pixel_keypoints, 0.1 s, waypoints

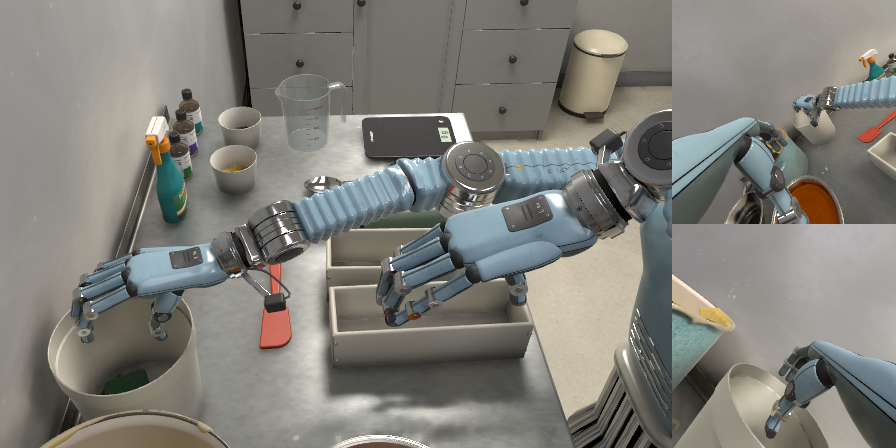R -283 143 848, -41 77 49, -85 -12 -51, 79, tips 16 42 128, 25 137 128, 6 136 127, -11 137 122, -28 139 106. L 124 75 660, 1 74 67, 100 -2 2, 108, tips 16 -23 126, 25 -155 127, 6 -155 127, -11 -156 122, -28 -156 103. Camera 870, -1 -74 -67

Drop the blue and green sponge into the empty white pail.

R313551493325652493254647495t500500500i500499500m500501499r500500500l500500500 L632476500
